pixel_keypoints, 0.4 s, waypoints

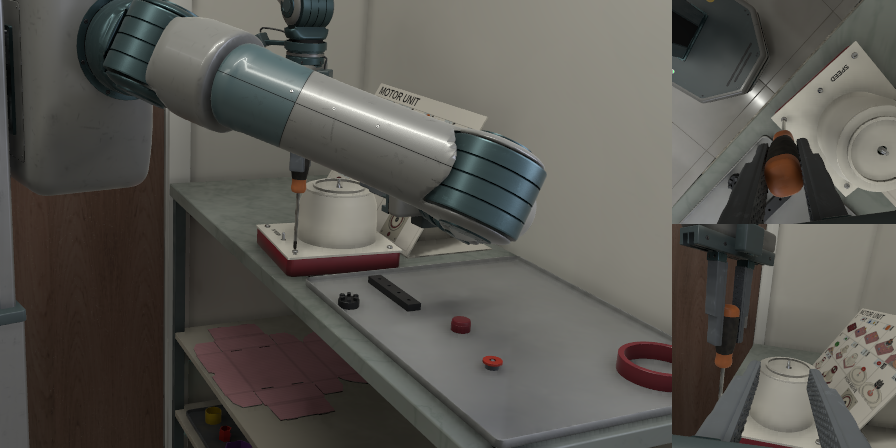R 76 -74 1519, -42 -23 88, 90 -7 42, 50. L -60 -105 1582, -6 96 28, 24 -26 94, 29. Base. Camera 554, 5 -96 -28

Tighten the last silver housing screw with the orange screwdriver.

L467300501455402495472409508 B500500500
